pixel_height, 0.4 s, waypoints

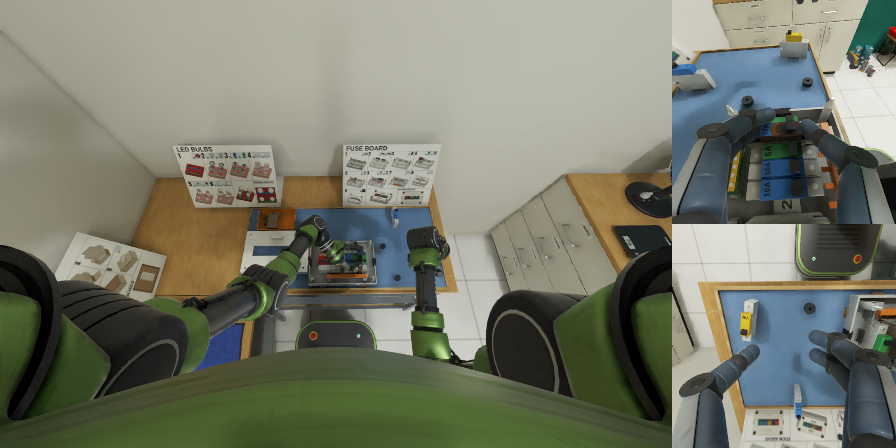R 317 848 275, 0 100 0, -100 0 -10, 54, tips 0 -36 145, 12 35 146, -12 35 147. L 96 920 318, 85 53 -1, -9 13 -99, 33, tips 0 25 145, 12 -18 145, -12 -32 147. Base. Head 0 63. Camera 1027, 0 89 45, 100 0 0

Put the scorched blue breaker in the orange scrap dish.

R422261179500500500501t500500500i500500500m500500500 L359244149500500500485t500493498i500500500m500512498 B500500500 E500500
